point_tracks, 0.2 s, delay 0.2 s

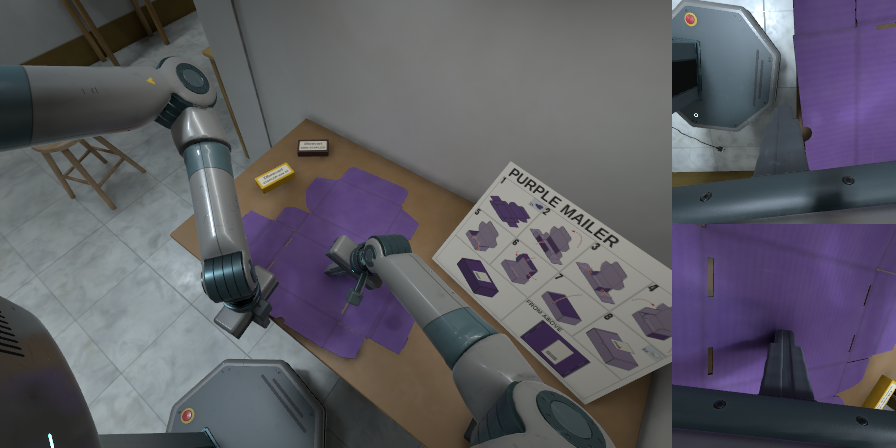R -13 118 816, -42 24 88, -75 -63 -18, 0. L -166 223 739, 2 53 85, 51 -74 45, 0. Base. Camera 1568, -3 -53 -84
0: (351.7, 263.2, 0.711)
1: (332.8, 271.9, 0.818)
2: (326.8, 267.1, 0.814)
10: (249.5, 303.4, 0.638)
11: (265.0, 316.6, 0.744)
12: (259.7, 324.2, 0.735)
base: (0.000, 0.000, 0.000)

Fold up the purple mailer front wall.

0: (350.6, 266.1, 0.721)
1: (332.5, 274.7, 0.828)
2: (326.4, 269.9, 0.824)
10: (256.4, 289.5, 0.640)
11: (271.0, 304.6, 0.746)
12: (265.7, 312.0, 0.737)
